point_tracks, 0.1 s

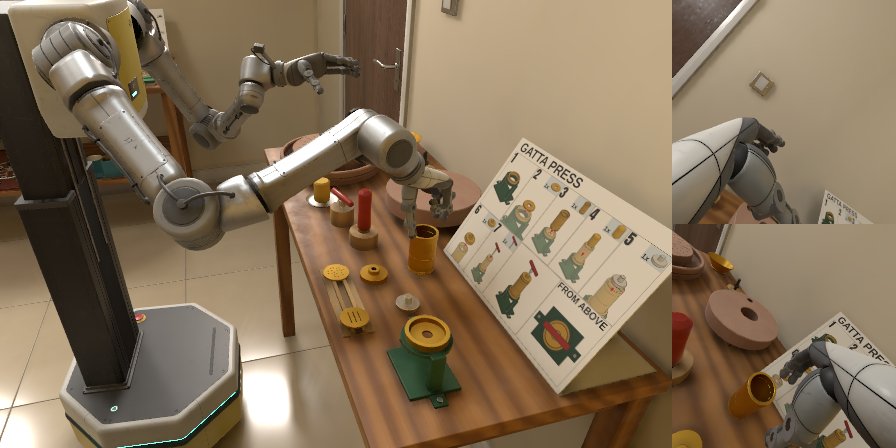R 179 -5 978, 11 86 50, 76 -40 51, 70, tips 12 7 134, 25 94 135, 7 94 135, -11 43 71. L 2 -364 1205, 68 50 -54, -73 57 -39, 104, tips 9 10 133, 25 -112 135, 6 -113 135, -11 -113 131. Base. Camera 646, 0 -85 -52
0: (423.6, 165.8, 0.918)
1: (409.3, 229.9, 0.955)
2: (439.4, 212.0, 1.002)
3: (0.012, 0.007, 0.134)
4: (0.025, 0.094, 0.135)
5: (0.007, 0.094, 0.135)
6: (-0.011, 0.043, 0.071)
10: (304.6, 59.6, 1.270)
11: (317.4, 86.6, 1.181)
12: (353.9, 64.0, 1.229)
13: (0.009, 0.010, 0.133)
14: (0.025, -0.112, 0.135)
15: (0.006, -0.113, 0.135)
16: (-0.011, -0.113, 0.131)
base: (0.000, 0.000, 0.000)

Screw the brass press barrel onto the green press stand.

0: (429.5, 160.8, 0.939)
1: (410.7, 223.0, 0.975)
2: (438.0, 206.9, 1.028)
3: (0.011, 0.007, 0.134)
10: (304.6, 59.7, 1.270)
11: (317.4, 86.6, 1.181)
12: (353.9, 64.0, 1.229)
